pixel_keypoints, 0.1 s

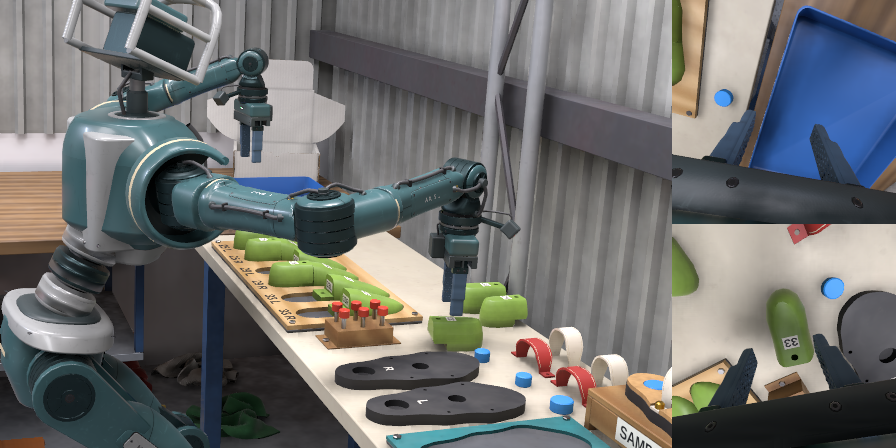R 193 128 1812, -6 97 24, 8 25 -96, 62. L -194 -158 2478, -5 97 25, -43 -24 87, 60. Base. Camera 633, 5 -97 -24

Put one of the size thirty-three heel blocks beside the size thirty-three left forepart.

R624514497614607497623631497 L416317500 B500500500
